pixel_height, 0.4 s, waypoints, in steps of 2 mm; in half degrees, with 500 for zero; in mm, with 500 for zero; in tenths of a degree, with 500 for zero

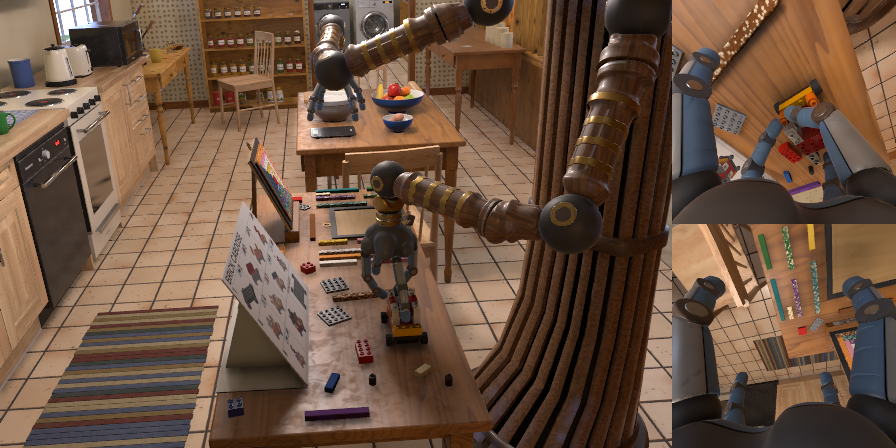R -18 523 2236, 0 100 0, -83 0 -56, 195, tips 0 -110 179, 109 0 179, 0 109 179, -109 0 179. L 97 756 1354, 0 100 0, 97 0 22, 10, tips 0 14 178, 116 0 177, 0 -16 179, -119 0 176. Base. Camera 1598, -2 39 92, 100 4 0

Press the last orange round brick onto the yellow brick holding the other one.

R336110537t500500500i500500500m500500500r500500500 L389291419500500500490t500491495i500500500m500515492r500500500 B500500500
